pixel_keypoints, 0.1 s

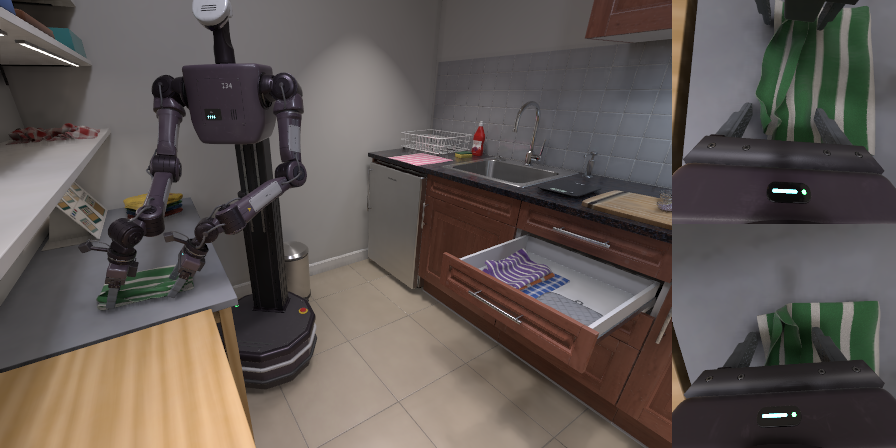R -657 211 953, -35 90 27, -39 -40 83, 79. L -507 188 1004, -57 82 12, -39 -39 83, 90. Base. Camera 1356, -2 -92 -39

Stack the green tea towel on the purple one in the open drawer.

R285553498275619503281593494 L357543500338577496337602504 B500500500
